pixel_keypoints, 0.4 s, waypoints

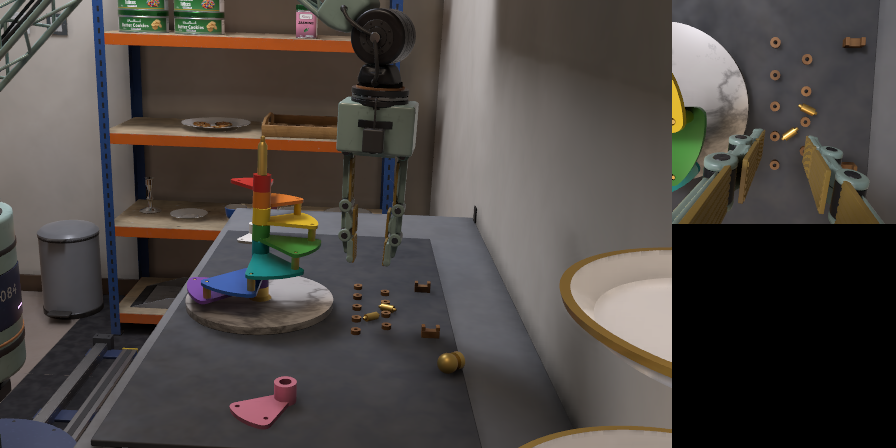R 56 39 1229, -5 96 28, 98 10 -15, 47. Base. Camera 1293, 3 -96 -28

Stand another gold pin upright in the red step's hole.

R555481538535576544570587529 B500500500
